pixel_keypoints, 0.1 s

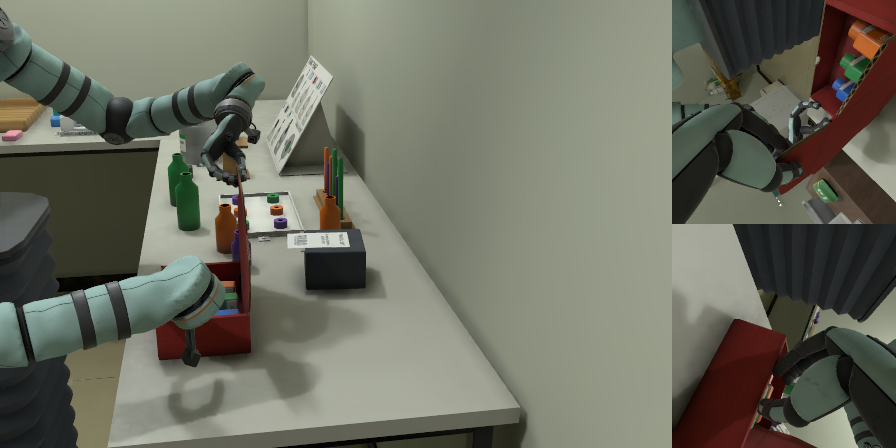R -218 135 1172, 33 30 90, -91 -15 39, 26, tips 13 20 105, 18 58 105, 3 59 105. L -161 -75 1287, 53 69 -49, 85 -38 37, 0, tips 13 -33 104, 17 -46 106, 3 -47 105. Base. Camera 1383, 0 -94 -34

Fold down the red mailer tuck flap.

R311611501368640500341631501t500500500i502502501m500500500 L362366499402429499394435501t502486494i499511495m500505497 B500500500
